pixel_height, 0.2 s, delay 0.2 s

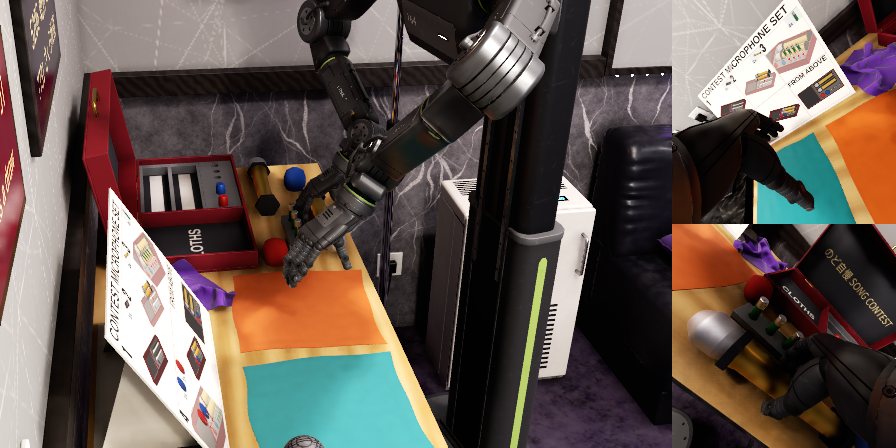R -3 888 1681, 0 100 0, -97 0 -24, 55, tips 13 6 105, 17 74 106, 3 73 105, -10 74 102, -23 75 92. L -6 734 1220, 0 100 0, 92 0 39, 81, tips 13 10 103, 18 -89 104, 3 -90 105, -11 -90 102, -24 -88 86. Base. Camera 911, 1 47 88, 100 -3 0

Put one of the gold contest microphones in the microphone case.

R321219022500500500490t500506499i500493499m500492500r500492500l500492500 L317269177 B500500500
